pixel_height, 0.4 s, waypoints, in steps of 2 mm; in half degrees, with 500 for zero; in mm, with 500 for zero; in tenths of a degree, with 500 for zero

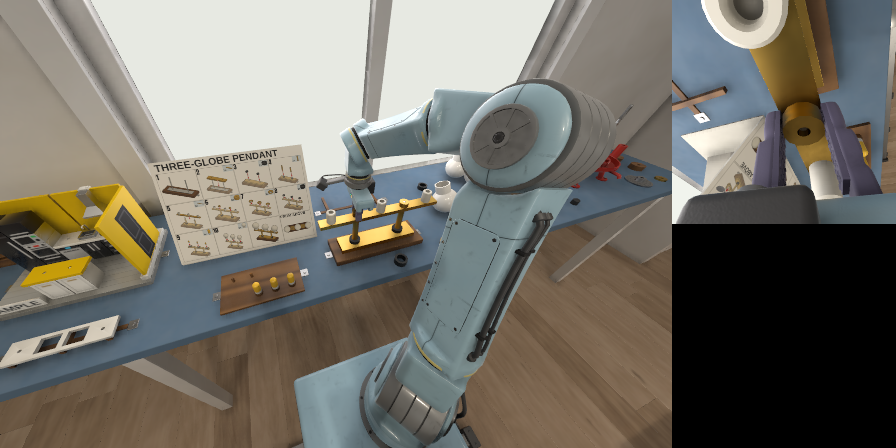R 56 412 493, 0 100 0, 20 0 -98, 26. Base. Camera 1429, 0 69 72, 100 0 0

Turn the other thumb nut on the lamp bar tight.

R359209508500604501482
